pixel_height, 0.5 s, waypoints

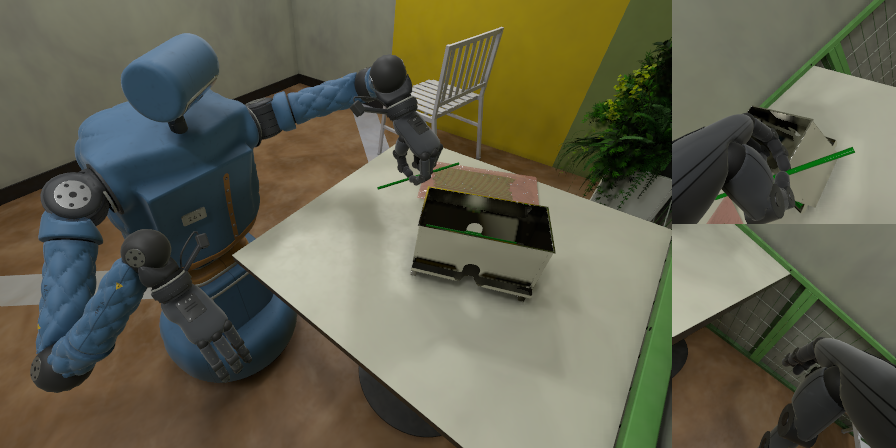R -234 592 321, 0 100 0, 74 0 -67, 96, tips 17 -13 122, 29 106 123, 6 107 125, -18 107 121. L 153 435 607, 1 100 -1, -66 1 75, 0, tips 17 -36 107, 24 -52 109, 6 -44 66, -13 -41 58. Camera 631, -2 68 74, 100 3 0

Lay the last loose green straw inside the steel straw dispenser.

R221341039 L474199194486566493501t501497499i500504498m500500500r500500500
